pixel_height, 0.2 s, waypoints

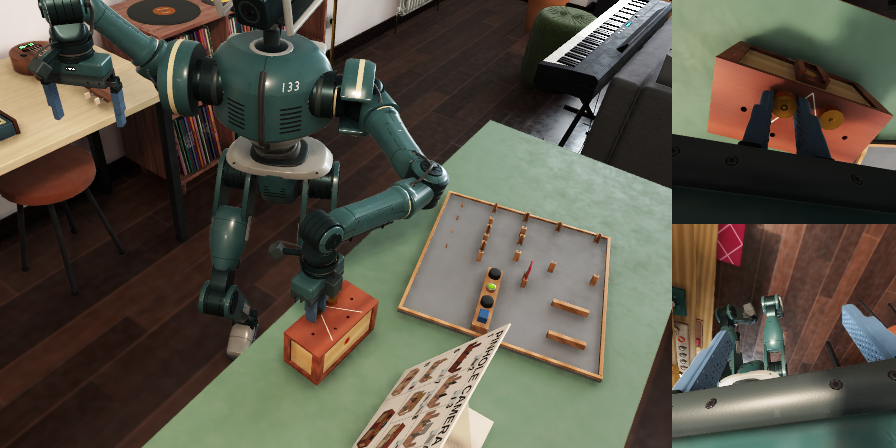R -425 582 946, 0 100 0, -99 0 11, 110. L 20 865 737, 0 100 0, 54 0 84, 22. Base. Camera 976, 5 65 76, 100 -7 0

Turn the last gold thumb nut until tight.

R088115395 L315309112501556500478 B500500500
